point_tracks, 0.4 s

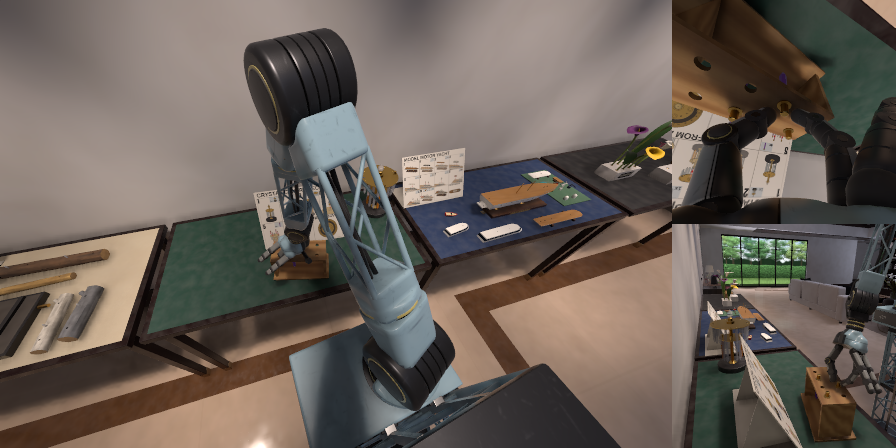R -188 122 958, -26 42 87, -80 41 -44, 18, tips 0 -22 176, 30 123 159, 0 19 179, -30 125 157. Base. Head -22 48. Camera 964, 0 -67 -74
0: (293.7, 241.5, 0.854)
1: (294.9, 249.3, 0.967)
2: (287.0, 253.5, 0.950)
3: (0.000, -0.022, 0.176)
4: (0.030, 0.123, 0.159)
5: (0.000, 0.019, 0.179)
6: (-0.030, 0.125, 0.157)
base: (0.000, 0.000, 0.000)
head: (-0.385, 0.837)

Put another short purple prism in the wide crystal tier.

0: (293.7, 242.3, 0.858)
1: (293.1, 250.9, 0.966)
2: (289.0, 253.1, 0.958)
3: (0.000, -0.017, 0.175)
4: (0.030, 0.125, 0.157)
5: (0.000, 0.013, 0.177)
